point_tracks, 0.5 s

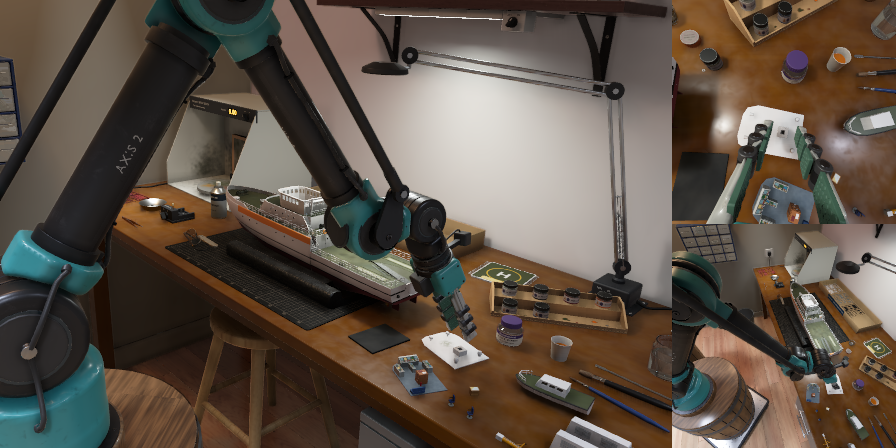R 225 184 1077, 38 77 51, 48 30 -82, 34. Camera 1280, 5 -94 -32
0: (439.1, 276.1, 1.015)
1: (448.8, 317.3, 1.099)
2: (468.4, 330.6, 1.054)

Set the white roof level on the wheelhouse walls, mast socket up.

0: (439.4, 293.0, 1.026)
1: (449.0, 332.2, 1.110)
2: (468.6, 345.9, 1.066)
